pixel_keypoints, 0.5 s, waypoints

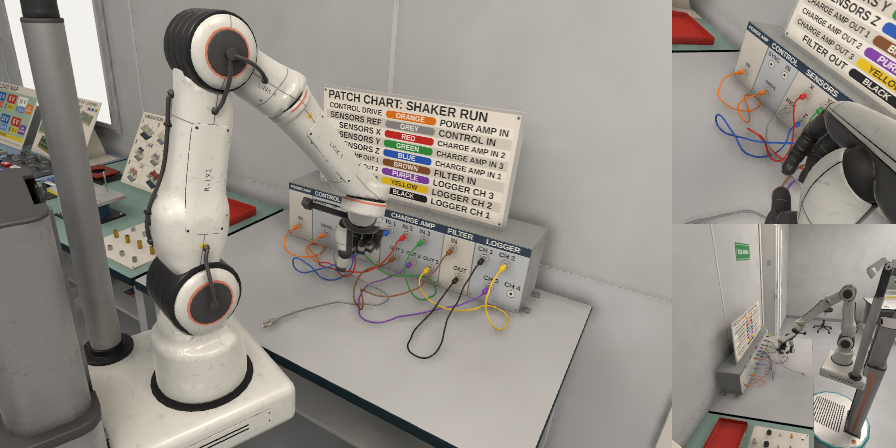R 16 95 1207, -18 84 51, 20 -48 86, 6, tips 24 47 155, 25 87 157, 9 61 105, -14 57 94, -30 56 85. Base. Camera 705, 3 -91 -41

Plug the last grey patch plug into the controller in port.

R476534491467604476464598470t500500500i500500500m500500500r500500500l501500499 B500500500
